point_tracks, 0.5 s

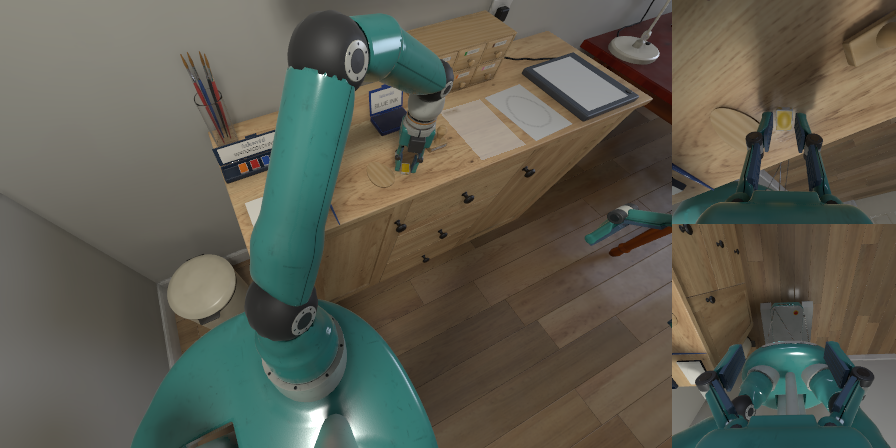R 336 61 325, 0 49 87, 42 79 -45, 96. L 181 -152 738, 0 50 87, 99 13 -7, 28. Camera 1407, 0 -49 -87
0: (772.3, 224.8, 0.221)
1: (589.9, 235.2, 0.351)
2: (681.0, 325.3, 0.299)
10: (416.9, 127.3, 0.634)
11: (414.7, 165.1, 0.736)
12: (395.8, 162.9, 0.740)

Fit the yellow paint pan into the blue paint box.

0: (772.1, 224.9, 0.220)
1: (589.8, 235.3, 0.351)
2: (681.0, 325.4, 0.299)
10: (416.9, 127.2, 0.634)
11: (409.2, 164.4, 0.737)
12: (401.4, 163.5, 0.739)
